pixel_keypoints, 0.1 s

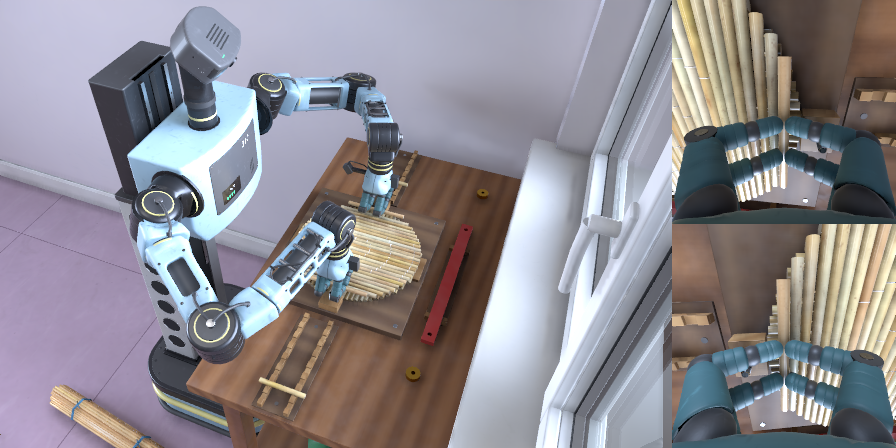R 1 142 1326, 2 66 75, 37 -70 60, 1, tips 19 -8 109, 19 8 109, -19 8 109, -19 -8 108. L 99 -30 1501, -4 77 64, 37 -59 72, 1, tips 19 8 109, 19 -9 109, -19 -8 108, -19 8 108. Base. Camera 1048, 1 -71 -70

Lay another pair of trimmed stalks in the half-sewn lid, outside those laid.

R498546505499599506501593503t500504497i500493495m500492494r500507494 L542427503538482501537486505t500495497i500507495m500508494r500493495 B500500500
